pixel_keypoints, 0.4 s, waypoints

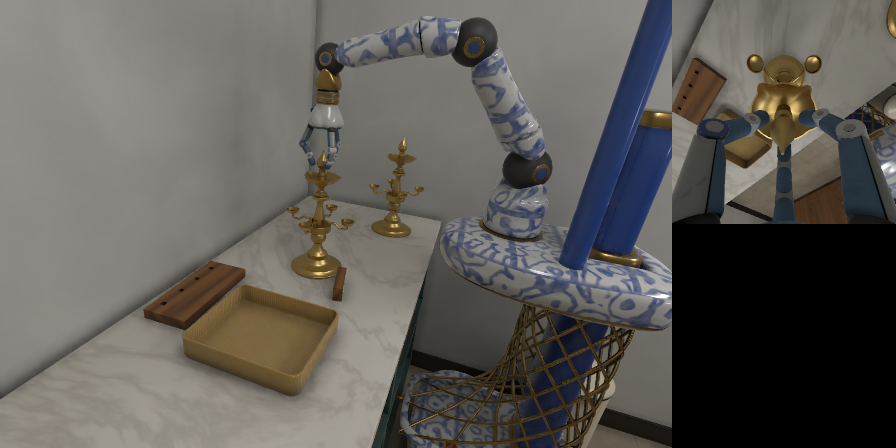R -35 -167 1000, -8 92 38, 99 12 -9, 40, tips 0 -28 146, 24 14 147, -24 14 146. Base. Camera 555, 7 -92 -39

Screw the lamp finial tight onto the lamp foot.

R489337498474404495499408499t500500500i501500500m500500500 B500500500
